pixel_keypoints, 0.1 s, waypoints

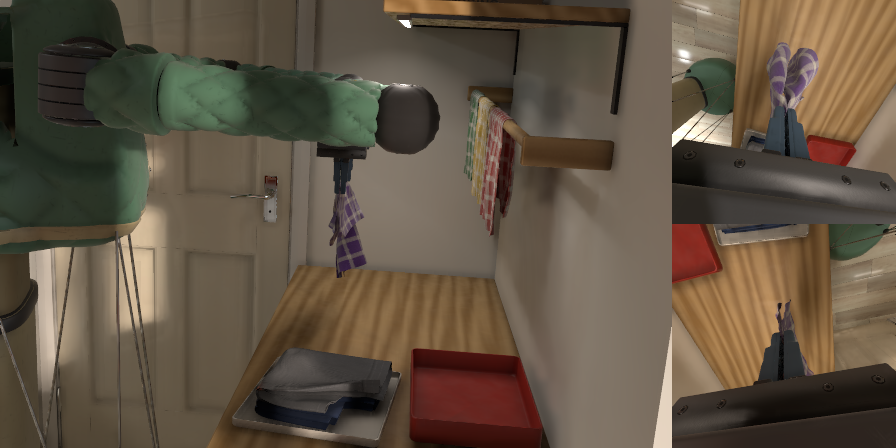R 10 -82 1824, -5 97 24, -100 -7 7, 3. L 24 -120 1990, -4 97 23, 100 6 -8, 2. Base. Camera 1529, 5 -97 -23

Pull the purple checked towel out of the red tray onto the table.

R506368500507446500500445500 L511356500512428500505427500 B500500500
